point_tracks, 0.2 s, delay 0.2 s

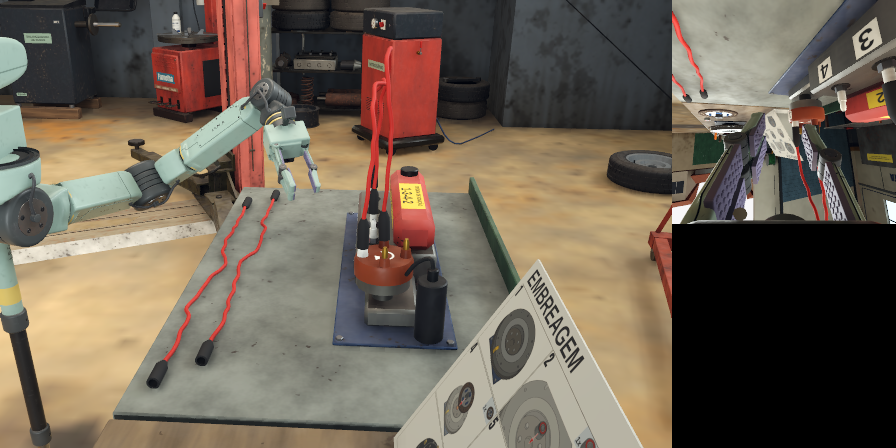R -65 -77 1254, 31 79 -54, 94 -17 29, 38. Base. Camera 573, 1 -93 -38
0: (285.2, 139.5, 1.318)
1: (287.2, 185.8, 1.245)
2: (315.7, 181.4, 1.262)
base: (0.000, 0.000, 0.000)

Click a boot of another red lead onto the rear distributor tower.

0: (249.5, 140.4, 1.242)
1: (243.3, 195.8, 1.185)
2: (274.5, 192.0, 1.196)
